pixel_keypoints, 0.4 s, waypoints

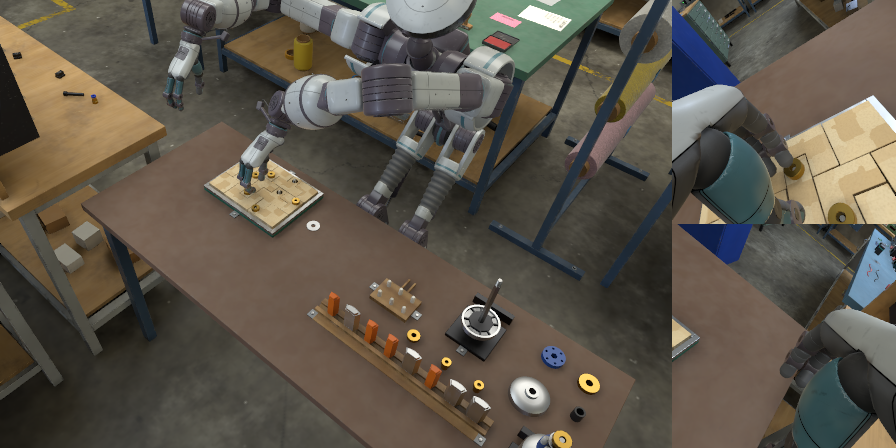R -470 -405 1745, -6 68 74, -50 62 -61, 79, tips 21 8 153, 30 108 155, 6 107 155. L -252 -135 1704, -10 69 72, 56 -55 61, 38, tips 21 -29 154, 30 -87 154, 6 -87 155. Base. Camera 1243, 6 -68 -73

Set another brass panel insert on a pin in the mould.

R348260500364298502342322498t500500500i500500500m500500500 L446411444450447450440467443t500502500i500498500m500498500 B500500500
